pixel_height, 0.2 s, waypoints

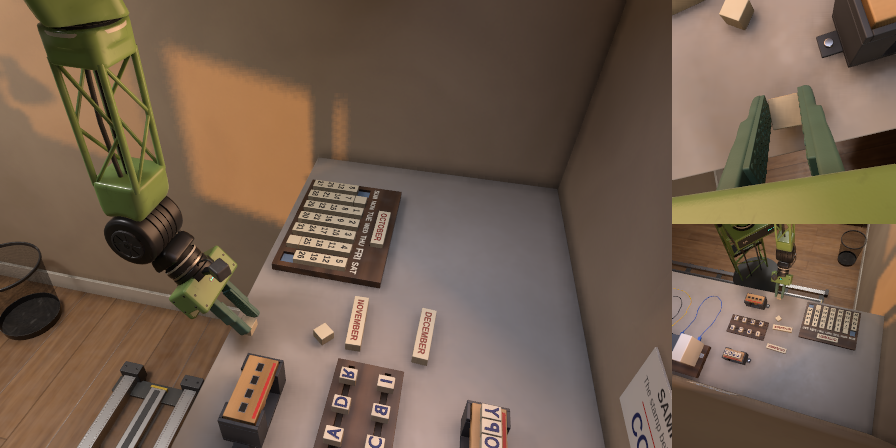R -143 666 527, 63 75 -19, -29 0 -96, 25. Base. Camera 702, 0 64 77, 100 0 0

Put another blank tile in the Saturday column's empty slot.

R255307054500499500489 B500500500
